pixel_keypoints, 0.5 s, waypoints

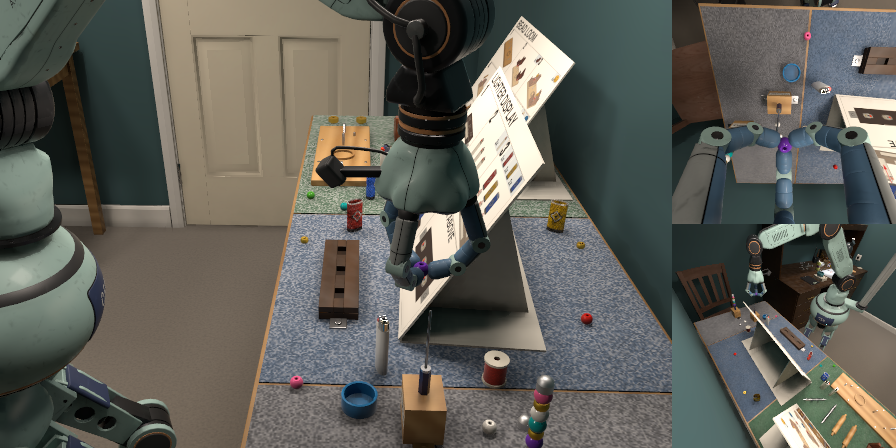R 85 53 652, 0 88 48, 51 -41 76, 12, tips 0 -13 132, 12 7 132, -12 7 132. Base. Camera 548, 0 -88 -47

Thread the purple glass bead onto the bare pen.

R603433491590604498598589485t500502499i496498498m504498498
